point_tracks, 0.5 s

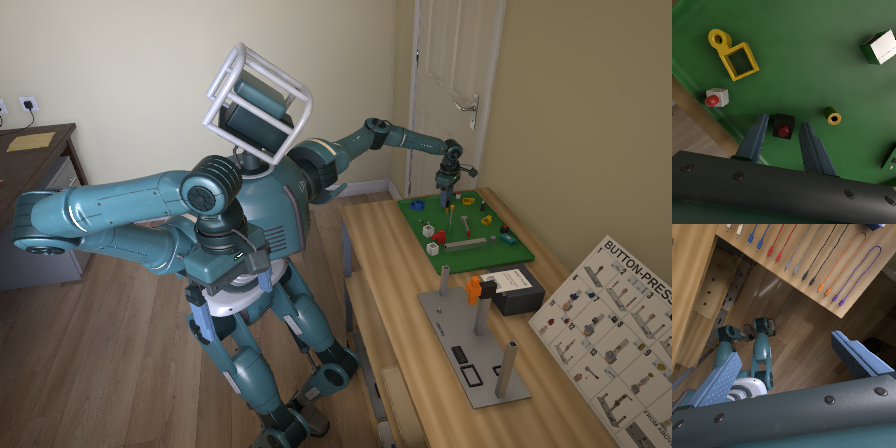R -147 124 687, 4 83 56, -57 48 -67, 110. L 413 -86 1703, 4 83 56, -58 48 -66, 39. Base. Camera 916, -4 -83 -56
0: (223.7, 241.2, 0.620)
1: (266.2, 281.1, 0.730)
2: (204.9, 332.8, 0.643)
10: (448.2, 171.4, 1.636)
11: (441.8, 203.5, 1.684)
12: (448.4, 196.5, 1.723)
base: (0.000, 0.000, 0.000)

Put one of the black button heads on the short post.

0: (223.7, 241.2, 0.620)
1: (266.3, 281.2, 0.730)
2: (204.9, 332.9, 0.643)
10: (448.0, 172.4, 1.639)
11: (443.9, 202.0, 1.700)
12: (446.1, 199.7, 1.713)
